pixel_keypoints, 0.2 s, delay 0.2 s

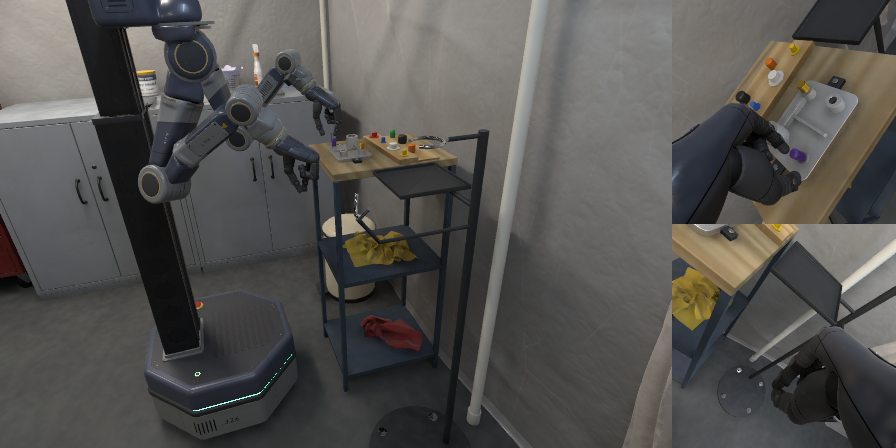R -77 -89 978, 4 89 45, 95 -17 25, 0, tips 14 38 123, 18 49 125, 6 44 68, -10 41 61, -21 40 55. L -24 -292 1281, 5 89 45, -98 -4 17, 13, tips 15 -28 125, 15 -68 127, 6 -44 74, -10 -40 66, -21 -39 60. Base. Camera 1231, -4 -89 -45

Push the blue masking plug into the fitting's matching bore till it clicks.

R463371499463445499471443499t500503499i500501500m500500500r500499500l500500500 L489300498487360498494360499t501500499i500503499m500500499r500500500l500500500 B500500500
